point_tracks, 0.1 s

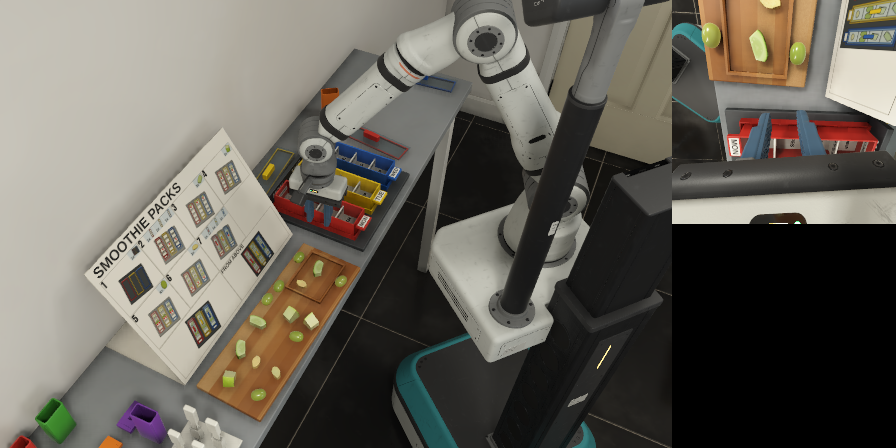R -37 -14 1417, 0 65 76, -94 -25 21, 28. Base. Camera 2003, 0 -66 -75
0: (317.1, 177.2, 1.326)
1: (328.5, 219.4, 1.412)
2: (307.5, 213.8, 1.422)
base: (0.000, 0.000, 0.000)

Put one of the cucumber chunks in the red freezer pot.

0: (317.2, 199.4, 1.301)
1: (329.2, 240.5, 1.388)
2: (307.0, 236.5, 1.395)
